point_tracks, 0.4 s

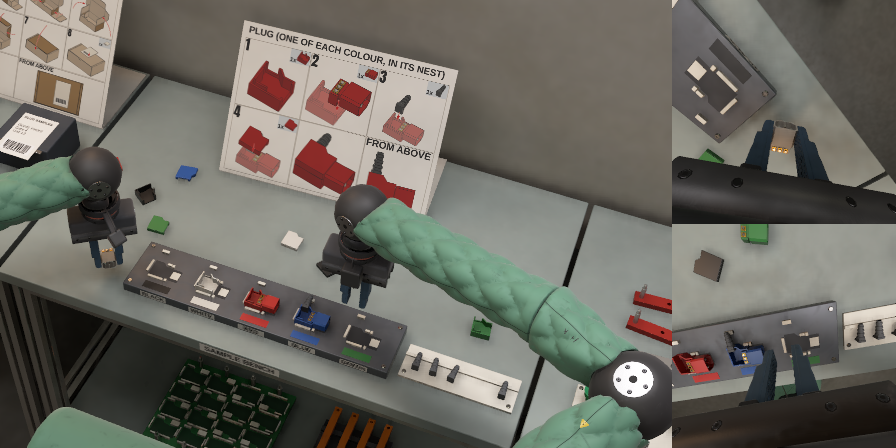R 32 124 1857, -4 68 73, 95 27 -19, 20. L -405 60 1955, -4 69 73, -97 16 -21, 26. Base. Camera 1532, 5 -68 -73
0: (358.3, 249.3, 1.770)
1: (342.9, 293.2, 1.861)
2: (365.2, 299.7, 1.854)
10: (99.7, 210.0, 1.867)
11: (94.3, 259.1, 1.950)
12: (120.3, 254.8, 1.959)
base: (0.000, 0.000, 0.000)

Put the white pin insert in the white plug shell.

0: (419.6, 277.0, 1.742)
1: (401.2, 320.9, 1.833)
2: (424.2, 327.0, 1.826)
10: (151.6, 202.3, 1.828)
11: (149.0, 255.2, 1.907)
12: (164.9, 245.9, 1.923)
base: (0.000, 0.000, 0.001)
